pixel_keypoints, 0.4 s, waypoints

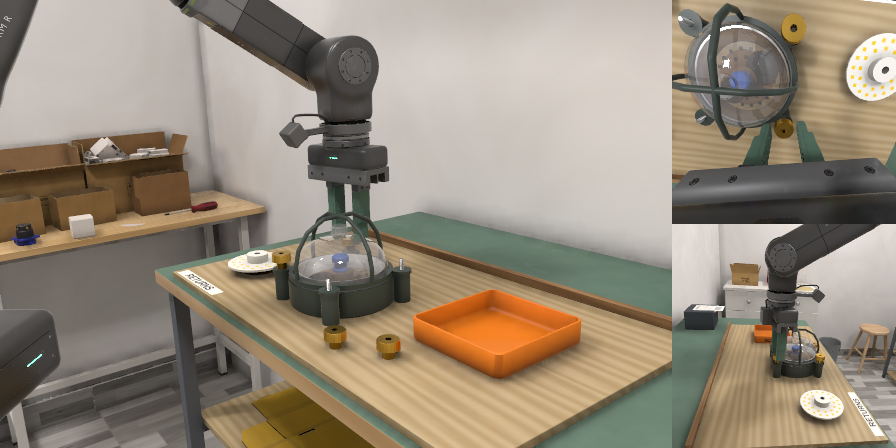R 19 11 860, 5 97 24, -70 -14 70, 31. Camera 298, -5 -97 -24

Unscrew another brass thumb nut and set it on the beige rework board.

R508382501518512513508509489
